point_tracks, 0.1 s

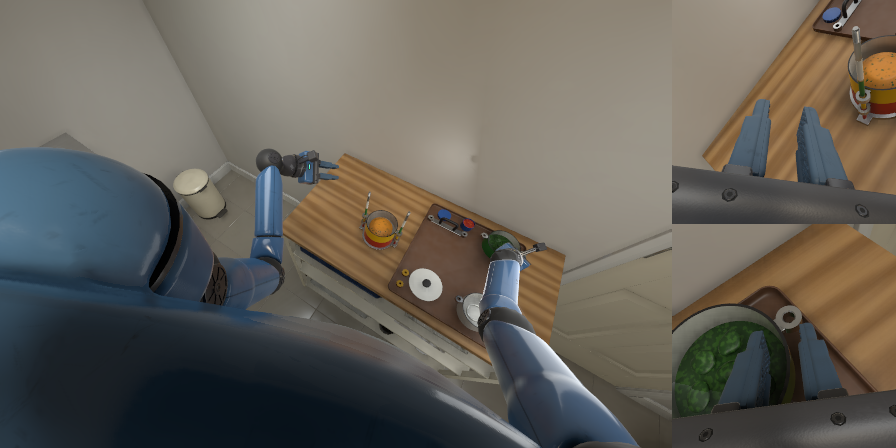R 680 116 901, 70 1 71, 45 77 -45, 28. L -8 -176 816, 82 0 58, -3 100 3, 26. Base. Camera 1754, 0 -50 -86
0: (510.3, 257.0, 0.816)
1: (511.3, 248.8, 0.912)
2: (521.4, 259.3, 0.890)
10: (301.0, 166.3, 0.746)
11: (332.6, 178.0, 0.816)
12: (332.9, 164.5, 0.815)
base: (0.000, 0.000, 0.000)

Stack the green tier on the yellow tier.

0: (509.6, 257.2, 0.819)
1: (510.6, 249.1, 0.916)
2: (520.6, 259.5, 0.894)
10: (300.9, 166.4, 0.746)
11: (332.5, 178.1, 0.816)
12: (332.8, 164.5, 0.815)
